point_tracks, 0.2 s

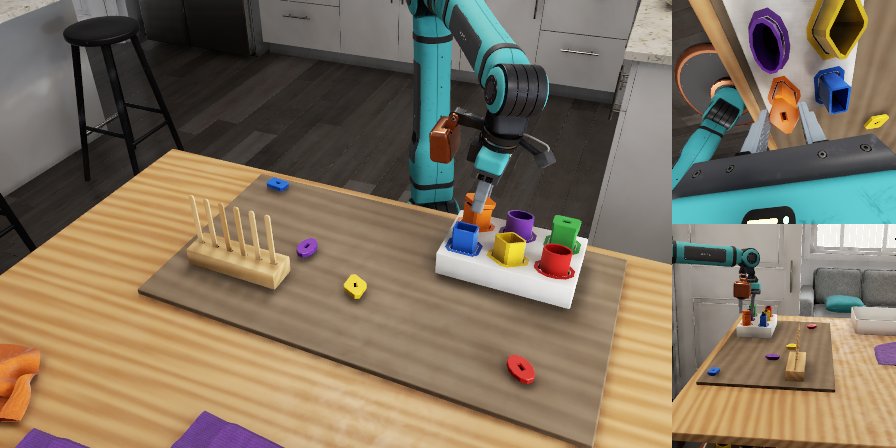R 268 -46 1171, -10 76 64, -44 54 -72, 39. Camera 1652, -4 -81 -59
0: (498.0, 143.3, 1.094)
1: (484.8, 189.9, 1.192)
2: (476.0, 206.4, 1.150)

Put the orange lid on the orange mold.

0: (491.2, 142.6, 1.099)
1: (484.1, 192.3, 1.189)
2: (476.8, 206.1, 1.154)
